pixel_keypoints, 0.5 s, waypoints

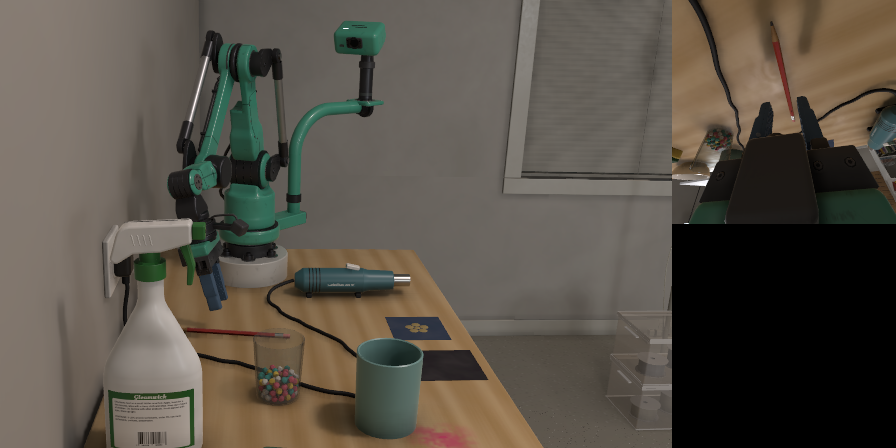R -180 111 1142, 22 94 25, 8 -27 96, 28. Camera 489, 4 -96 -27

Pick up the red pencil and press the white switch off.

R361500503378619506385602502
